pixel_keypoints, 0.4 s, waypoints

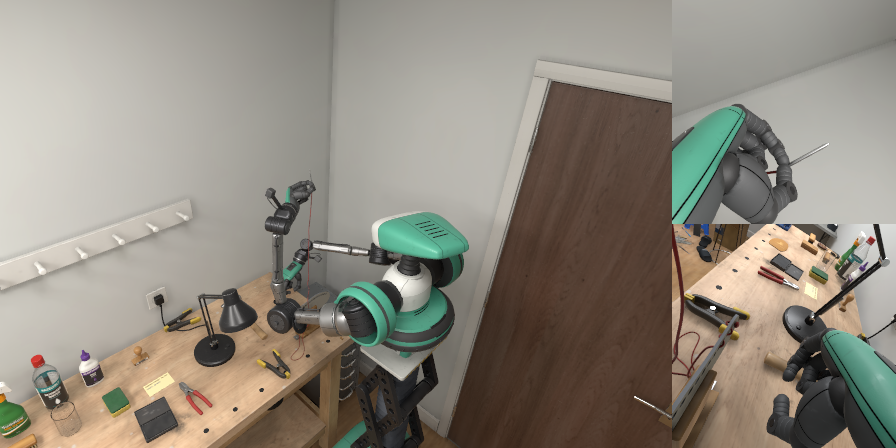R -194 304 1846, 2 94 35, -75 24 -61, 6, tips 17 32 107, 18 63 108, 7 43 74, -10 40 66, -22 39 60. L -77 -141 1439, 82 -50 28, 48 35 -80, 0, tips 17 -39 107, 19 -51 109, 7 -45 63, -10 -43 56, -22 -42 51. Base. Camera 1406, 3 -85 -52

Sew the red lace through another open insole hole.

R454565500459599502452604498t500499499i500500500m500500500r500500500l500499499 L456510554485489561482489567t507482489i505516487m500500500r500500500l500500500 B500500500
